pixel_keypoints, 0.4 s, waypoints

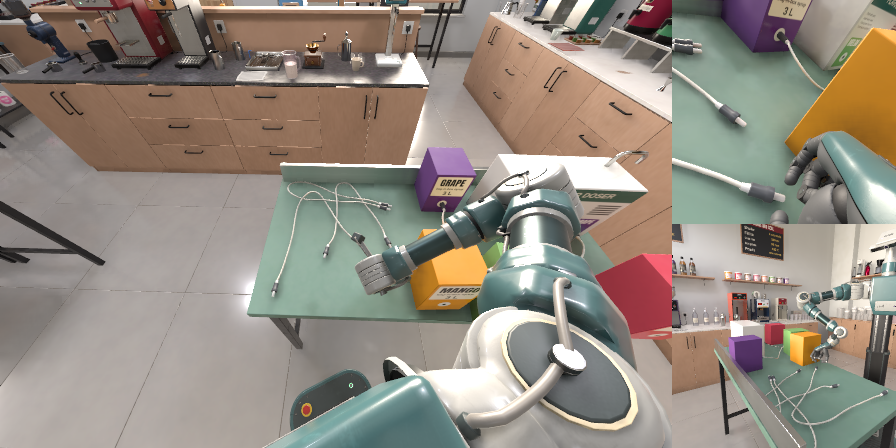R 155 152 699, -9 47 88, 89 -36 28, 15, tips 17 26 107, 17 67 108, 6 44 74, -10 41 66, -22 39 60. Base. Camera 687, 0 -61 -80

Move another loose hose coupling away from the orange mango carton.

R559549530544571524549565523t500501500i500500500m500500500l500500500 B500500500
